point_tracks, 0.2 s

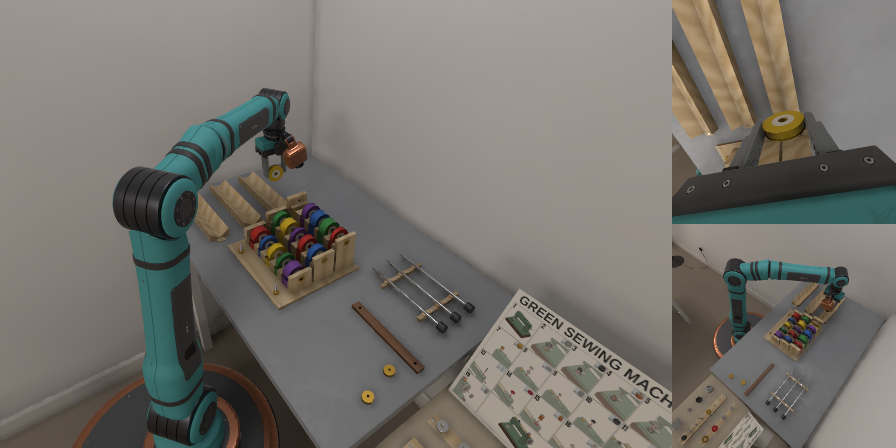R -200 -175 1298, -7 79 61, 78 -33 52, 55. Camera 811, 6 -79 -61
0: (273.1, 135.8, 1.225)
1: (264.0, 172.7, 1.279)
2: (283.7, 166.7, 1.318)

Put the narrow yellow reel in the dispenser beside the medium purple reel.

0: (284.6, 138.0, 1.174)
1: (276.1, 176.0, 1.229)
2: (293.7, 170.5, 1.263)
